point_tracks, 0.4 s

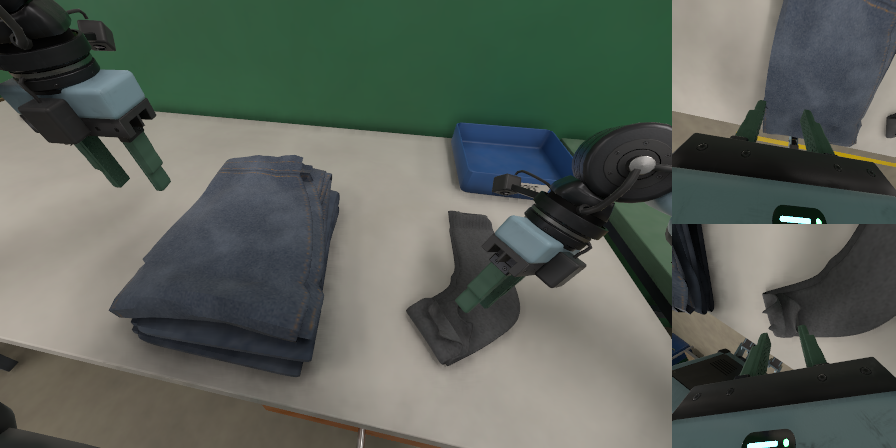R 188 100 364, -42 76 50, 81 7 58, 40. L -253 -60 350, 3 65 76, 99 9 -12, 50. Base. Head 10 45. Camera 1225, 0 -71 -71
0: (548.9, 230.4, 0.305)
1: (464.4, 300.2, 0.347)
2: (487.4, 296.0, 0.381)
10: (63.0, 77.4, 0.258)
11: (161.9, 178.2, 0.345)
12: (112.7, 174.5, 0.354)
base: (0.000, 0.000, 0.000)
head: (0.174, 0.787)

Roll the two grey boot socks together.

0: (526.1, 233.4, 0.282)
1: (449.8, 307.8, 0.342)
2: (484.9, 294.3, 0.372)
10: (62.9, 77.6, 0.259)
11: (161.8, 178.4, 0.346)
12: (112.7, 174.7, 0.354)
head: (0.173, 0.788)
